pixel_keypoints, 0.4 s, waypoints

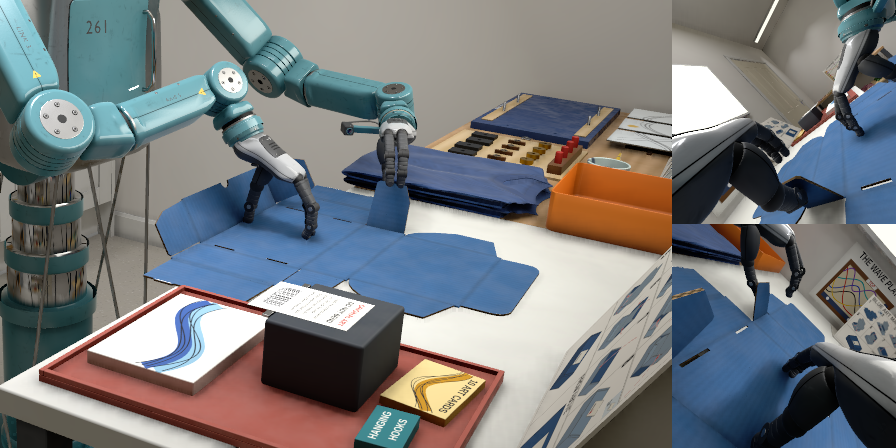R -89 -3 1429, -7 95 31, 90 19 -38, 91, tips 14 -6 124, 21 99 126, 5 100 126. L 88 -60 1473, -5 94 -32, -7 32 94, 50, tips 15 -14 125, 21 -79 125, 4 -79 125. Base. Camera 1281, 9 -94 -32

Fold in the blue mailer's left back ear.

R446392501411491501470515504t500501500i500500500m500500500 L553337485547452487553432489t501498500i500500500m500500500 B500500500
